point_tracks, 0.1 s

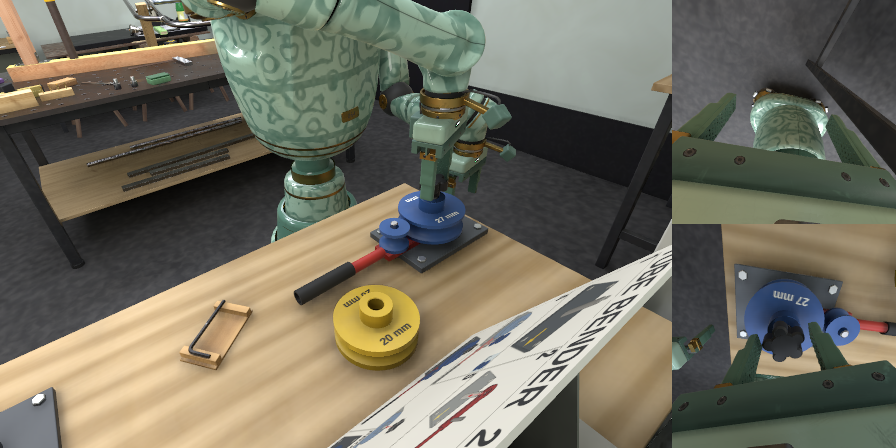R 165 -68 639, 6 81 58, -54 51 -67, 58. L 301 -64 924, 6 81 58, -68 45 -57, 110. Base. Camera 1252, -6 -82 -58
0: (441.6, 111.5, 0.569)
1: (442.3, 172.3, 0.665)
2: (425.1, 193.0, 0.613)
10: (466.6, 150.7, 0.855)
11: (445.7, 208.3, 0.887)
12: (472.6, 185.9, 0.961)
base: (0.000, 0.000, 0.000)

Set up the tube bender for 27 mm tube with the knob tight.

0: (441.1, 111.9, 0.569)
1: (439.6, 178.1, 0.650)
2: (427.5, 187.1, 0.628)
10: (466.5, 150.7, 0.855)
11: (445.7, 208.3, 0.887)
12: (472.6, 185.9, 0.961)
